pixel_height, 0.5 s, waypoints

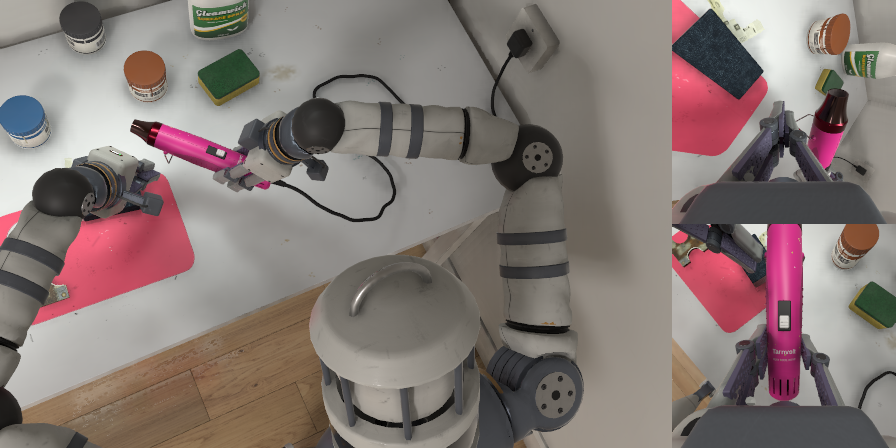R -18 995 454, -45 88 14, 29 0 96, 38. L -156 1008 446, 27 80 54, 31 -60 74, 0. Camera 1131, 13 93 34, 99 -14 0

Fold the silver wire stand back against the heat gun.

R235165137500500500462 L166167116500500500500
